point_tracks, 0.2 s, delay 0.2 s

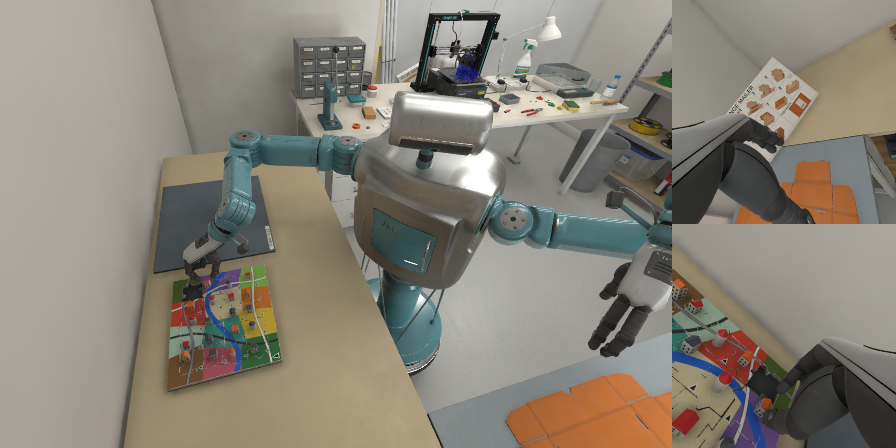R -350 138 889, -9 76 65, -95 14 -29, 12, tips 15 27 124, 15 66 125, 7 44 68. L 431 151 536, -5 73 68, 59 -53 62, 96, tips 15 12 123, 21 -106 124, 4 -106 125. Base. Camera 1578, 5 -73 -68
0: (195.6, 242.4, 0.811)
1: (210.2, 273.6, 0.893)
2: (197.4, 275.8, 0.884)
3: (0.015, 0.027, 0.124)
4: (0.015, 0.066, 0.125)
5: (0.007, 0.044, 0.068)
10: (654.9, 269.3, 0.455)
11: (605.5, 293.3, 0.572)
12: (599.1, 344.0, 0.500)
13: (0.015, 0.012, 0.123)
14: (0.021, -0.106, 0.124)
15: (0.004, -0.106, 0.125)
base: (0.000, 0.000, 0.000)

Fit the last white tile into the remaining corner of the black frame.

0: (195.3, 217.7, 0.823)
1: (210.2, 249.4, 0.909)
2: (198.3, 254.1, 0.893)
4: (0.015, 0.067, 0.125)
5: (0.007, 0.043, 0.071)
10: (654.8, 269.2, 0.455)
11: (605.5, 293.3, 0.572)
12: (599.0, 344.0, 0.500)
